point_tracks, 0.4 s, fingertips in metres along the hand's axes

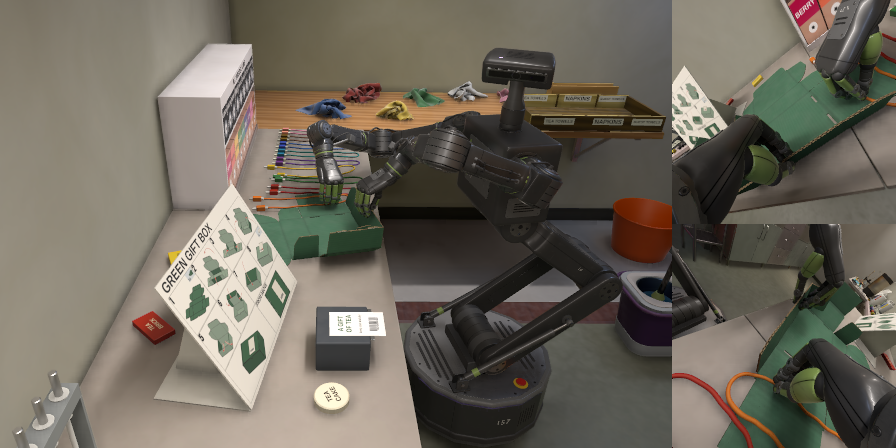R -5 -76 1754, -2 87 49, 35 46 -82, 0, tips 15 39 126, 22 49 125, 3 51 126, -13 47 122, -27 49 109. L 89 -40 1607, -11 89 45, 96 -2 27, 2, tips 15 -35 125, 21 -52 126, 4 -52 126, -12 -51 122, -28 -53 109. Base. Camera 804, 2 -87 -49
0: (334.0, 164.8, 1.696)
1: (332.3, 198.0, 1.762)
2: (334.5, 200.7, 1.746)
3 thumb: (0.015, 0.039, 0.126)
4 index: (0.022, 0.049, 0.125)
5 middle: (0.003, 0.051, 0.126)
6 ring: (-0.013, 0.047, 0.122)
7 little: (-0.027, 0.049, 0.109)
10: (370.8, 171.7, 1.553)
11: (368.7, 209.5, 1.610)
12: (361.7, 209.6, 1.604)
13 thumb: (0.015, -0.035, 0.125)
14 index: (0.021, -0.052, 0.126)
15 middle: (0.004, -0.052, 0.126)
16 ring: (-0.012, -0.051, 0.122)
17 little: (-0.028, -0.053, 0.109)
base: (0.000, 0.000, 0.000)

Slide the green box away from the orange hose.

0: (333.7, 162.8, 1.695)
1: (332.1, 196.1, 1.762)
2: (334.3, 198.7, 1.745)
3 thumb: (0.016, 0.054, 0.121)
4 index: (0.021, 0.043, 0.123)
5 middle: (0.004, 0.046, 0.124)
6 ring: (-0.013, 0.047, 0.121)
10: (370.7, 171.8, 1.553)
11: (368.3, 209.6, 1.610)
12: (361.9, 209.7, 1.605)
13 thumb: (0.016, -0.046, 0.122)
14 index: (0.021, -0.050, 0.124)
15 middle: (0.004, -0.050, 0.124)
16 ring: (-0.012, -0.051, 0.121)
17 little: (-0.028, -0.050, 0.109)
